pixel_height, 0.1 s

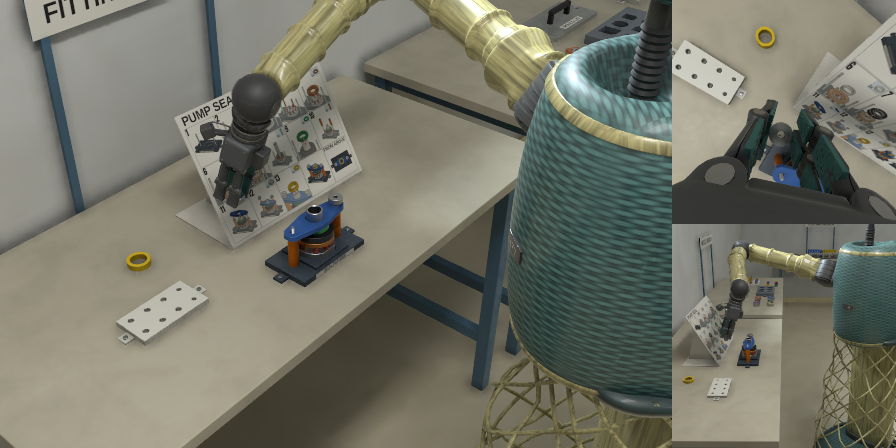R -202 921 1396, -27 95 18, 42 -5 91, 29. Base. Camera 1112, 0 58 81, 100 0 0

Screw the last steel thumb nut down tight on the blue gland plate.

R243191190499474496490 B500500500
